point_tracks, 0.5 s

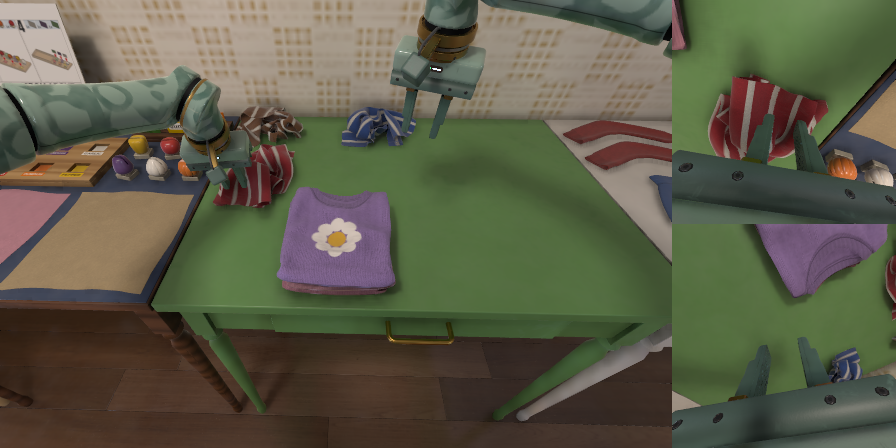R 135 -157 498, 0 56 83, -94 -28 20, 34. L -209 -87 641, 2 45 89, -100 8 -2, 25. Base. Head 0 46. Camera 1253, 0 -69 -72
0: (440.4, 48.0, 0.399)
1: (436.6, 128.7, 0.493)
2: (403.1, 121.3, 0.504)
10: (211.9, 140.8, 0.534)
11: (222.4, 181.5, 0.641)
12: (244.4, 179.7, 0.642)
base: (0.000, 0.000, 0.000)
head: (0.001, 0.802)

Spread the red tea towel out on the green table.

0: (440.5, 48.2, 0.399)
1: (436.6, 129.0, 0.493)
2: (403.1, 121.5, 0.504)
10: (226.3, 124.6, 0.501)
11: (232.0, 177.8, 0.598)
12: (258.2, 175.9, 0.600)
